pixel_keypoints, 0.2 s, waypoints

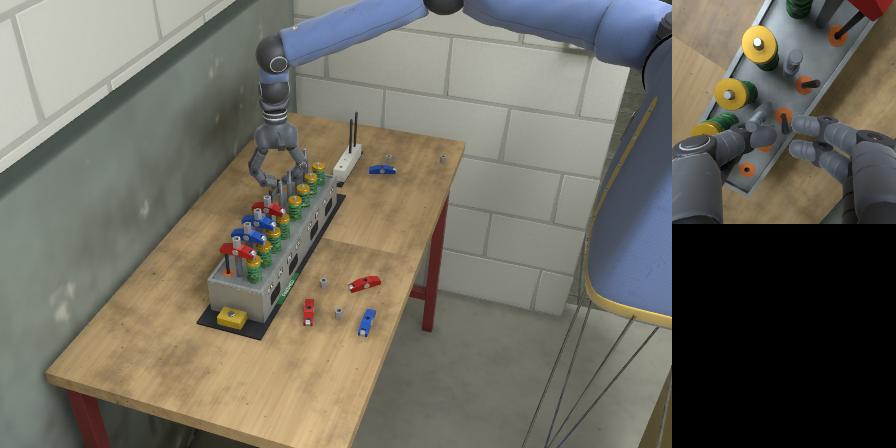R -152 -109 1855, 0 86 51, -98 10 -16, 14, tips 0 -19 159, 15 17 161, -15 17 160. Base. Camera 1162, 0 -80 -60

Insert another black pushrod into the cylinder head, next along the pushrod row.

R440368495450429495434432495t500494499i500506499m500506500 B500500500
